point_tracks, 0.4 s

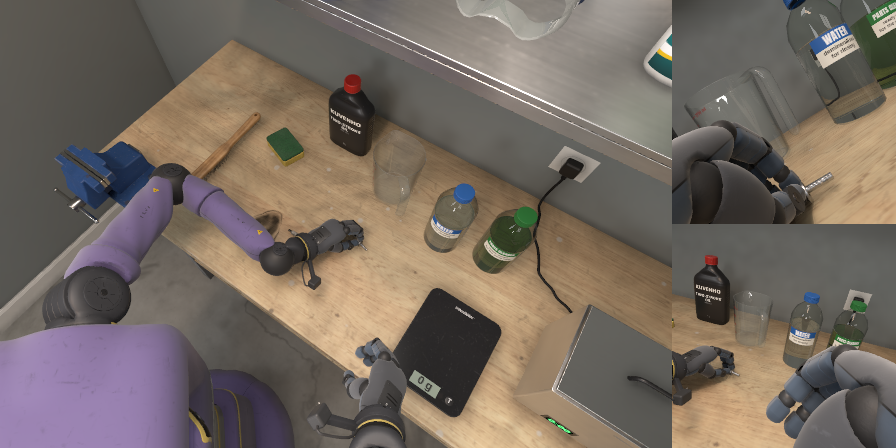R 35 221 626, -36 11 93, 66 -67 34, 21, tips 17 22 105, 26 58 106, 7 58 106. L 36 43 964, 51 22 83, -59 79 16, 0, tips 27 -47 100, 26 -62 109, 7 -62 109. Camera 891, -1 -45 -89
0: (396.5, 386.1, 0.515)
1: (348.9, 376.3, 0.619)
2: (365.9, 355.3, 0.633)
3: (0.017, 0.022, 0.105)
4: (0.026, 0.058, 0.106)
5: (0.007, 0.058, 0.106)
10: (322.8, 230.9, 0.865)
11: (347.4, 244.4, 0.966)
12: (352.4, 237.8, 0.962)
13: (0.027, -0.047, 0.100)
14: (0.026, -0.062, 0.109)
15: (0.007, -0.062, 0.109)

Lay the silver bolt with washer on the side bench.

0: (396.5, 386.2, 0.515)
1: (348.9, 376.5, 0.619)
2: (365.9, 355.3, 0.633)
3: (0.017, 0.021, 0.105)
4: (0.026, 0.059, 0.106)
10: (322.7, 232.2, 0.870)
11: (347.1, 245.6, 0.971)
12: (352.3, 238.9, 0.967)
13: (0.029, -0.058, 0.093)
14: (0.026, -0.054, 0.107)
15: (0.007, -0.054, 0.107)
